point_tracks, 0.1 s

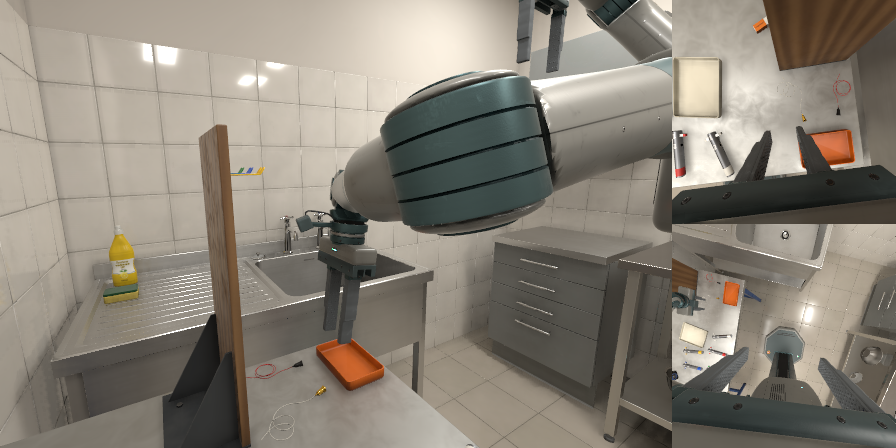R 462 -370 716, 2 98 18, 83 -11 55, 128. L 2 197 586, -11 99 9, -49 -13 86, 45. Camera 469, -2 -98 -18
0: (543.2, 2.1, 0.695)
1: (521.5, 54.7, 0.675)
2: (552.6, 65.8, 0.756)
10: (343.1, 265.7, 0.576)
11: (327.8, 321.7, 0.614)
12: (345.1, 336.3, 0.558)

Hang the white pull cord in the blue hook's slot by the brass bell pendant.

0: (543.5, 2.2, 0.695)
1: (521.7, 54.7, 0.676)
2: (552.8, 65.8, 0.757)
10: (334.3, 286.8, 0.621)
11: (318.1, 338.7, 0.655)
12: (337.2, 352.7, 0.604)
